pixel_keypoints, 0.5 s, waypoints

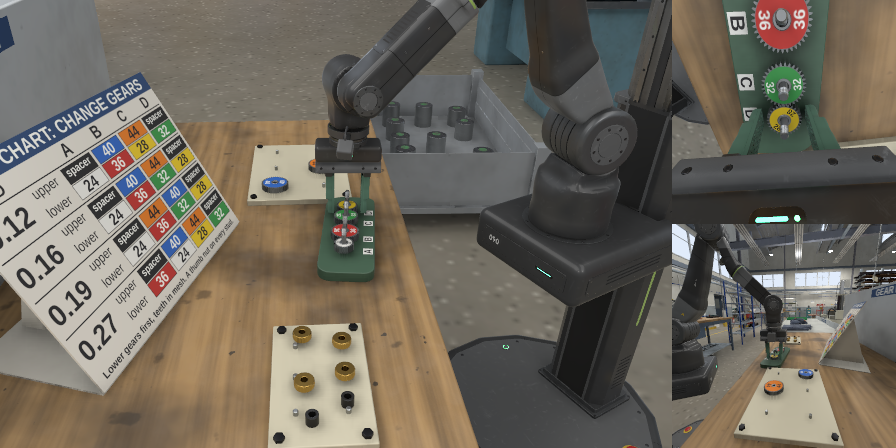R 20 -34 1041, 0 86 51, -100 0 -1, 46. Camera 529, 0 -86 -50

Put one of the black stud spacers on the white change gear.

R512336441524437444498437445
